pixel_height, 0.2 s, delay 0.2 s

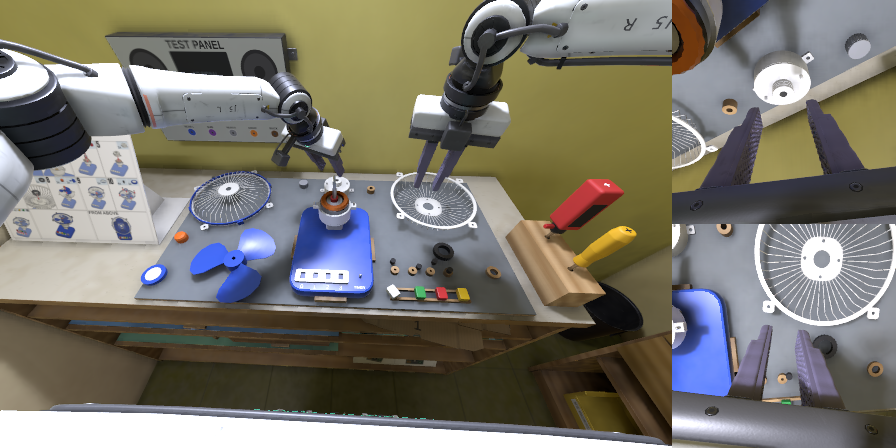R 191 297 373, 5 98 19, 97 0 -25, 26. L -14 370 524, 25 86 45, -87 0 49, 49. Camera 489, 0 76 65, 100 0 0

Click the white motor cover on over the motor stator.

R451186176492531503500 L332172099502500499500
